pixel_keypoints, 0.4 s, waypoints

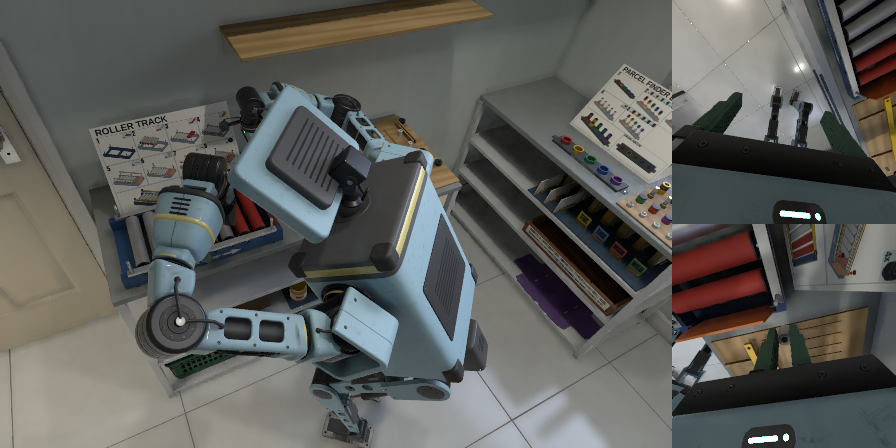R -266 -218 1448, -7 66 75, -43 -69 58, 16. L -272 33 1029, -7 66 75, 32 -70 64, 110. Base. Camera 1880, 7 -66 -75

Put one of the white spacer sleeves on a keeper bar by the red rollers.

R405359489409408491407401488 L376466500 B500500500
